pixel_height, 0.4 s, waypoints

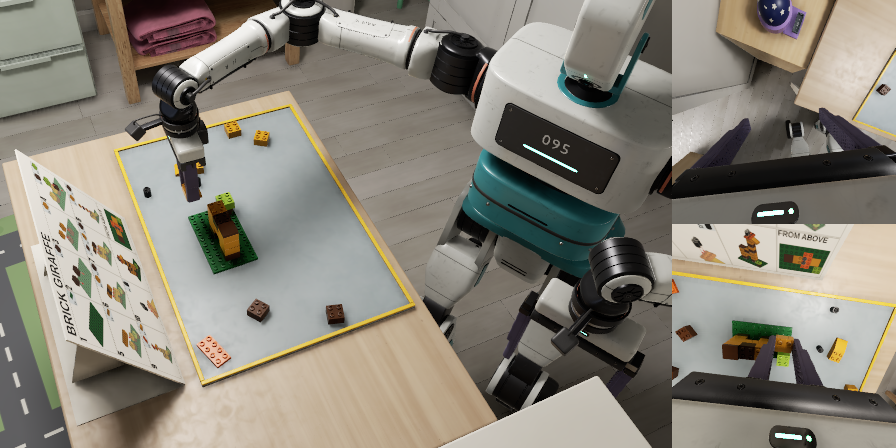R -227 1073 959, 0 100 0, -41 0 91, 31. L 370 909 482, 0 100 0, -81 0 58, 128. Base. Camera 1193, 5 77 63, 100 -6 0

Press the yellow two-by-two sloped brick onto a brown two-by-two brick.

R198187139500559499489 L553374284 B500500500
